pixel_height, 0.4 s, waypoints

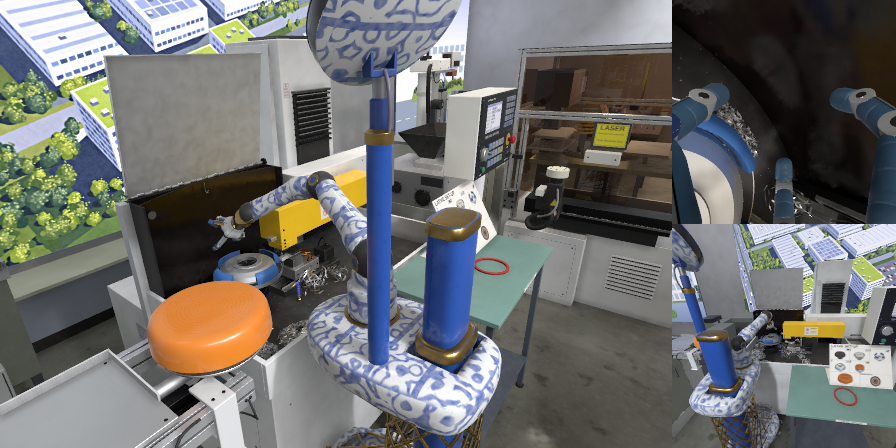R -488 659 1516, -61 59 52, 33 -41 85, 94, tips 0 -60 147, 45 26 147, -45 26 146. Base. Camera 947, -1 38 93, 100 4 0

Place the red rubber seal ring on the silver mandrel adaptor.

R221236289501499500466t500514500i483490487m518490486 B500500500
